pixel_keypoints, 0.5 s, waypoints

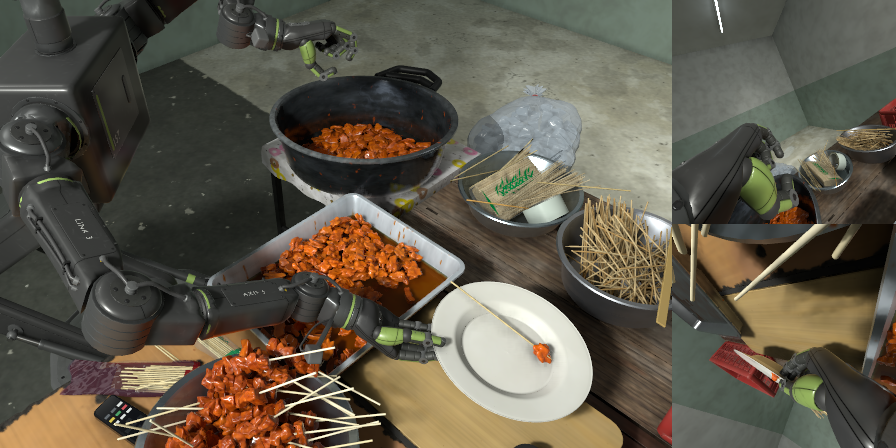R 164 180 962, 94 -12 -33, 31 72 62, 5, tips 17 61 119, 21 80 126, 4 83 126, -13 81 123, -28 87 110. L 16 -307 1185, 62 63 47, -75 65 11, 13, tips 17 -27 106, 18 -67 108, 6 -43 74, -10 -40 66, -22 -40 59. Camera 906, -2 -74 -67

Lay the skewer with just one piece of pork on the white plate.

R530676504601674516602685513t505524483i500481497m500488498r500498500l500502500 L468195500500277500515257500t500500500i500500500m500500500r500500500l500500500
